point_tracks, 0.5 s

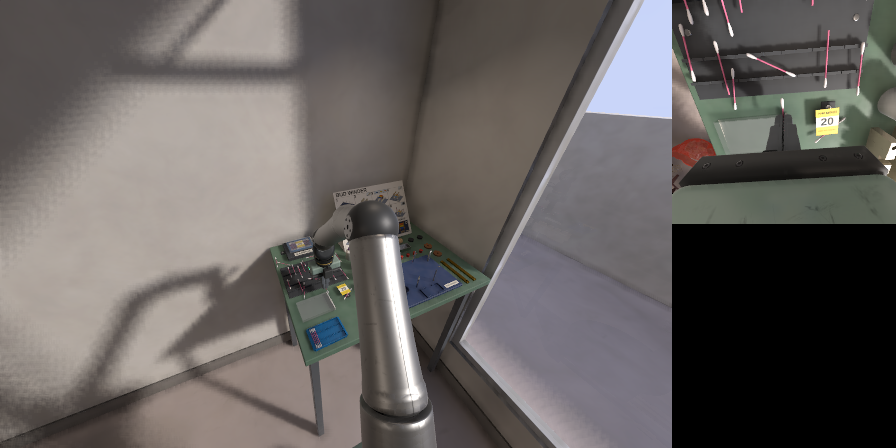R -44 239 880, 0 85 53, 91 -22 35, 1. Base. Camera 719, 0 -85 -53
0: (323.1, 260.7, 0.815)
1: (321.5, 284.6, 0.876)
2: (326.3, 283.0, 0.883)
base: (0.000, 0.000, 0.000)

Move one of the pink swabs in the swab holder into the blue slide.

0: (316.8, 286.4, 0.714)
1: (315.5, 311.7, 0.773)
2: (321.0, 309.5, 0.781)
